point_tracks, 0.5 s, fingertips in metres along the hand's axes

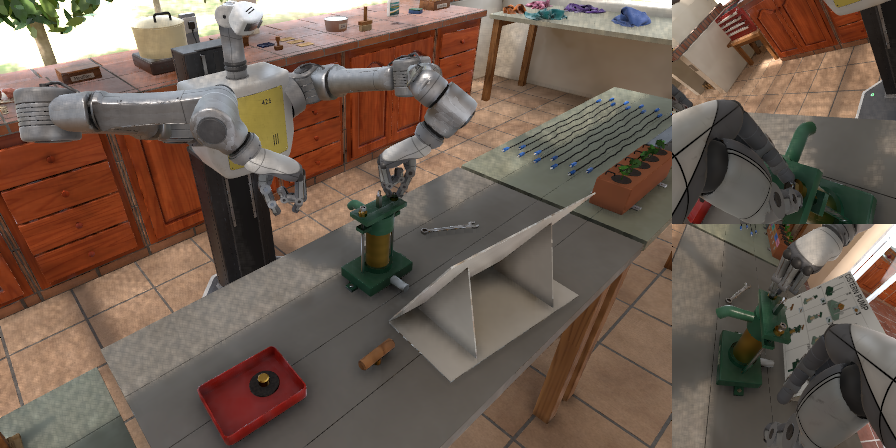R -103 -34 935, 2 82 57, 98 -12 13, 11, tips 15 31 134, 16 70 135, 7 47 80, -11 43 71. L 138 -76 1056, 3 83 56, 100 -1 -3, 0, tips 17 -40 134, 18 -63 136, 7 -48 68, -11 -46 60. Base. Camera 765, -3 -82 -57
0: (279.7, 153.7, 0.866)
1: (277.7, 207.3, 0.932)
2: (292.6, 205.6, 0.937)
3 thumb: (0.015, 0.031, 0.134)
4 index: (0.016, 0.070, 0.135)
5 middle: (0.007, 0.047, 0.080)
6 ring: (-0.011, 0.043, 0.071)
10: (396.5, 143.0, 0.990)
11: (398.3, 190.6, 1.056)
12: (389.6, 190.7, 1.057)
13 thumb: (0.017, -0.040, 0.134)
14 index: (0.018, -0.063, 0.136)
15 middle: (0.007, -0.048, 0.068)
16 ring: (-0.011, -0.046, 0.060)
base: (0.000, 0.000, 0.000)

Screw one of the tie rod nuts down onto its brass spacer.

0: (279.8, 153.7, 0.866)
1: (277.7, 207.3, 0.933)
2: (292.8, 205.5, 0.937)
5 middle: (0.007, 0.047, 0.081)
10: (396.8, 143.4, 0.988)
11: (398.4, 190.8, 1.055)
12: (389.7, 190.3, 1.058)
13 thumb: (0.018, -0.048, 0.131)
14 index: (0.019, -0.050, 0.132)
